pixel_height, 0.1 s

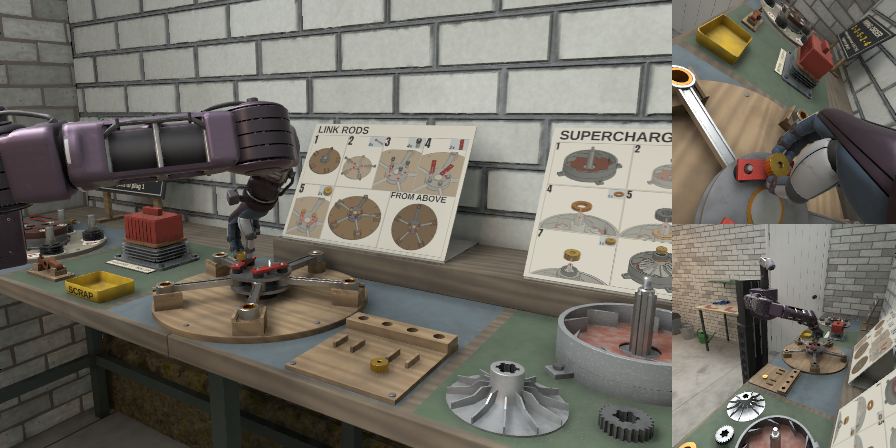R -185 293 1069, 1 100 -1, -63 1 78, 18, tips 11 23 104, 20 54 105, 5 54 105, -8 34 54, -18 33 49. Base. Camera 384, 0 22 98, 100 1 0

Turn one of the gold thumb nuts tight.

R243252092501544501484t504519494i499490497m499492497r500500498l501500499
